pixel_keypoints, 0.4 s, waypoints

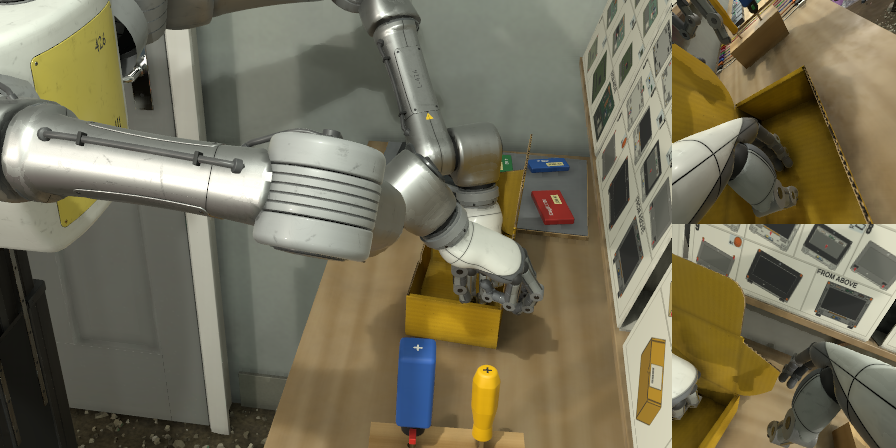R 213 99 1217, 8 68 72, 96 13 -23, 55, tips 13 15 134, 25 87 135, 7 86 135, -11 44 71. L 222 98 1456, 7 63 77, -11 -77 63, 27, tips 15 -28 134, 25 -68 135, 7 -74 136, -11 -43 71. Base. Camera 880, -1 -85 -53

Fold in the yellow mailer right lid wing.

R638500526608582524664593525t500499500i500500500m500501500r500500500 L636529506629571510637619503t500501500i502470502m500495502r500500499 B500500500
